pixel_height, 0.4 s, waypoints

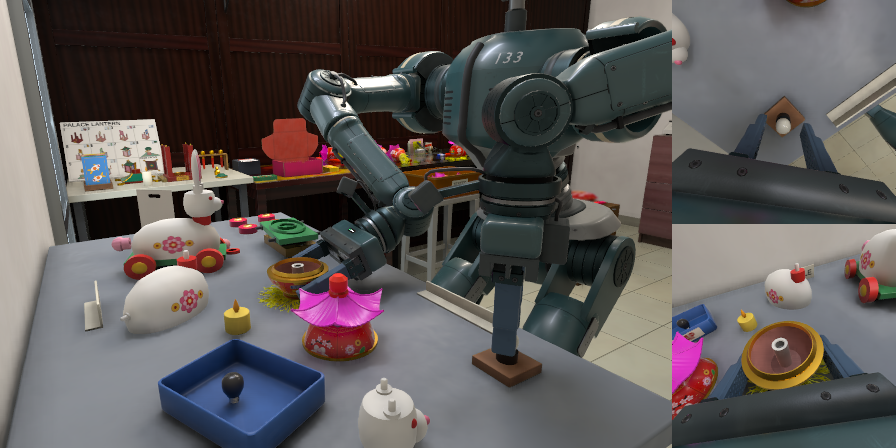R -64 240 589, -85 39 -36, -39 -1 92, 84. L 164 217 397, 0 100 0, 43 -1 90, 46. Base. Camera 262, -1 26 97, 100 3 0

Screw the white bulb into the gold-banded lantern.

R295280022501499500490 L506336035500500500484 B500500500
